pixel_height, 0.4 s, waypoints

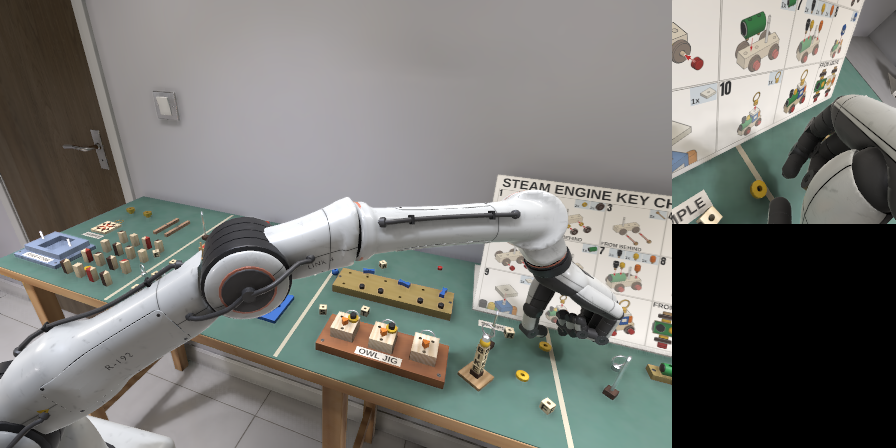R 418 488 501, -1 100 -3, 99 2 10, 11, tips 24 43 155, 25 90 156, 9 62 105, -14 57 93, -30 55 85. Camera 530, 1 45 89, 100 -2 0

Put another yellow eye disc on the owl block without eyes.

R552344022502497498501t500500500i500500500m500500500r500500500l500500500
